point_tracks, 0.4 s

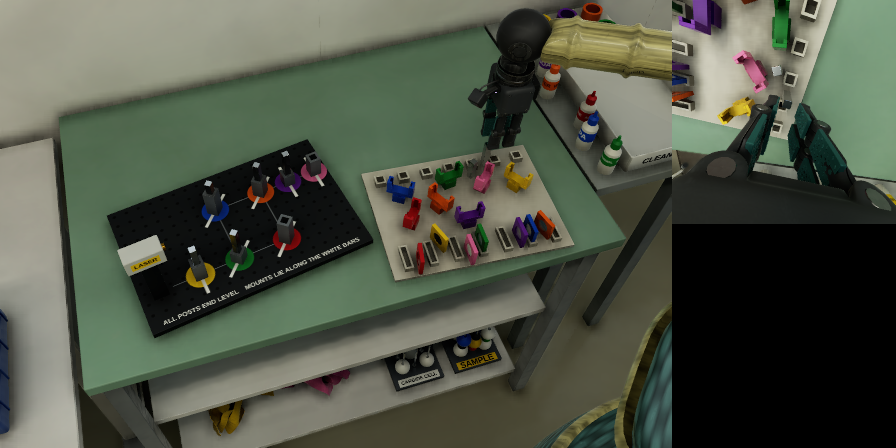R 311 -174 1293, 2 58 81, -19 -80 57, 24. Camera 1849, -1 -58 -81
0: (509.6, 85.5, 1.196)
1: (501.3, 140.7, 1.281)
2: (493.6, 124.0, 1.306)

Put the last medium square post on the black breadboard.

0: (508.3, 90.6, 1.204)
1: (500.1, 145.0, 1.289)
2: (492.5, 128.4, 1.314)
